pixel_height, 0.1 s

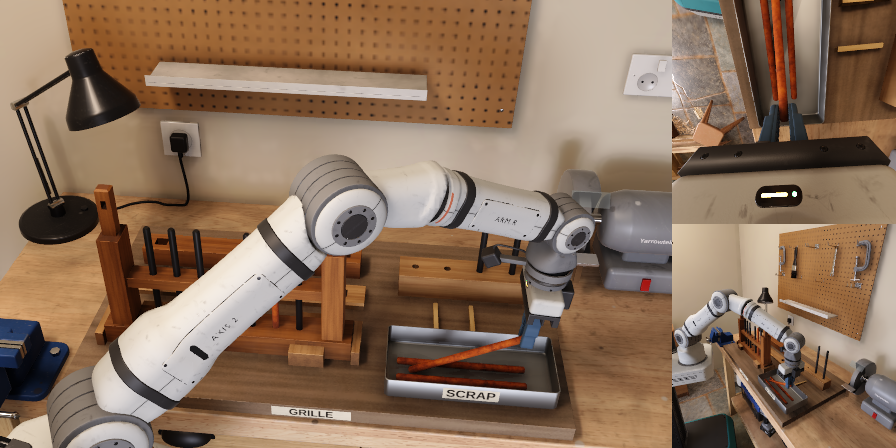R 314 865 908, -7 100 1, 10 0 100, 12. Camera 1001, 1 58 81, 100 -1 0

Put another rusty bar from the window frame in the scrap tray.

R533358087500500499489
